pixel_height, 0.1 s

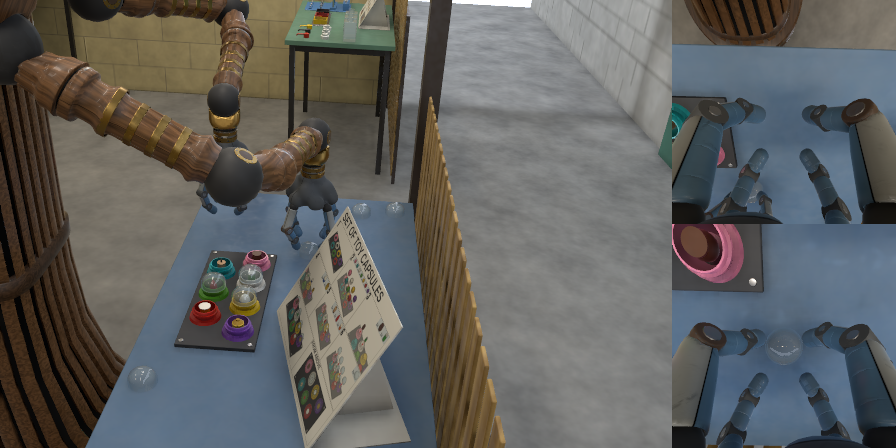R -25 901 1544, 0 100 0, 73 0 69, 70, tips 0 -45 179, 44 0 179, 0 44 179, -45 0 179. L -247 856 1633, 0 100 -1, -69 1 73, 69, tips 0 44 179, 44 0 179, 0 -44 179, -45 0 179. Base. Camera 950, 2 49 87, 100 -5 0

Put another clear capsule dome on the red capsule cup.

R309243031500500500481t500511500i490500500m500489500r510500500 L237193096501500500501t500500500i500500500m500500500r500500500 B500500500
